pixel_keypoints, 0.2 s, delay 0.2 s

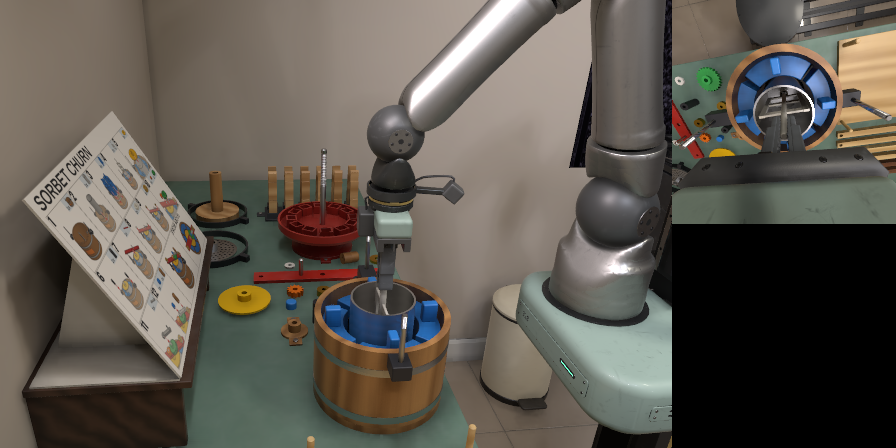R 73 82 851, -3 91 41, 5 41 -91, 9. Base. Camera 632, 3 -91 -41

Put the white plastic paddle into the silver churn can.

R552482508546586502548595512 B500500500
